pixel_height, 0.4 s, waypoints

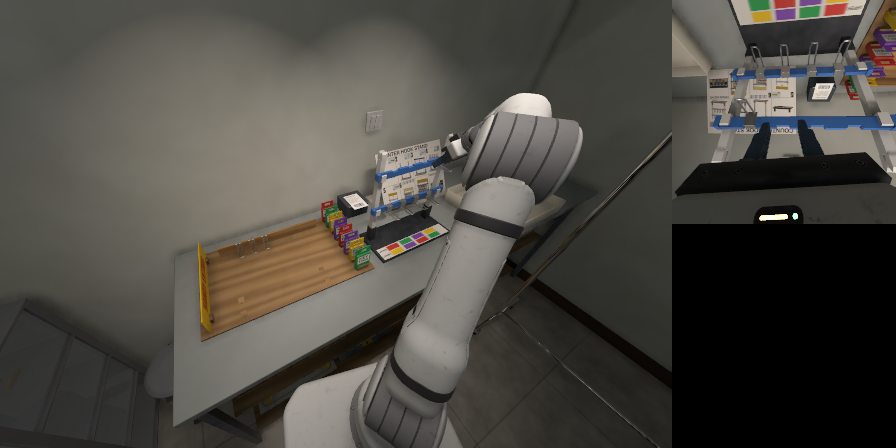R 358 344 710, -22 76 61, -89 10 -45, 39. Base. Head -14 41. Camera 715, 0 66 75, 100 0 0

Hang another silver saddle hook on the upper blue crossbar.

R403181325484503498500 B500500500 E500500
